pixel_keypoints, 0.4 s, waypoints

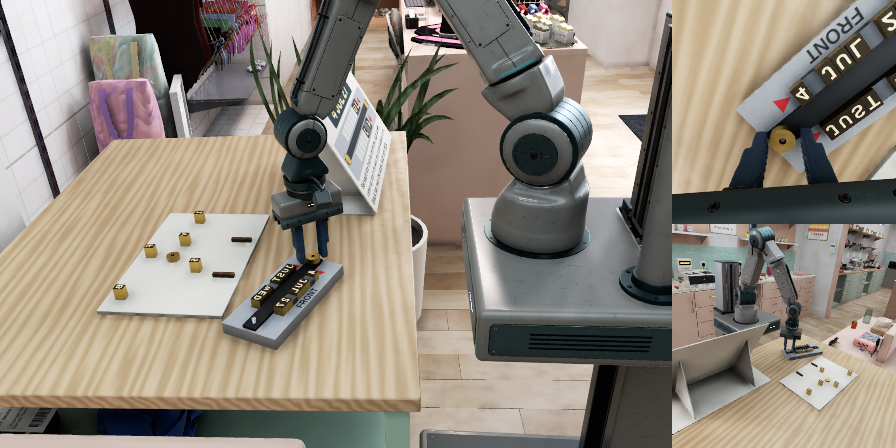R -42 50 1100, 6 87 50, -90 27 -35, 31. Base. Camera 629, -6 -87 -49

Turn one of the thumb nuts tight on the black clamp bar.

R470451501482535505469550497 B500500500
